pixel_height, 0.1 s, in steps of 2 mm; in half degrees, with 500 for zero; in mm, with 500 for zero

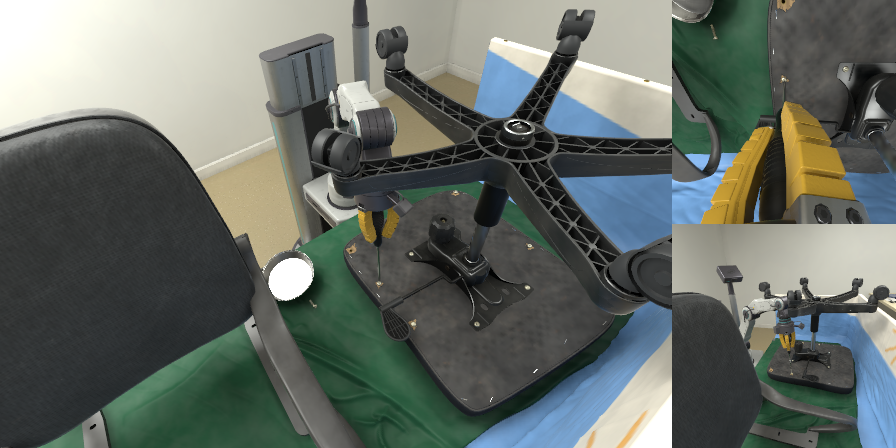R 43 554 469, 2 99 -13, 69 8 72, 16. Camera 1549, -6 74 67, 100 9 0

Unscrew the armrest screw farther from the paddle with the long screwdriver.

R377233498500500500486
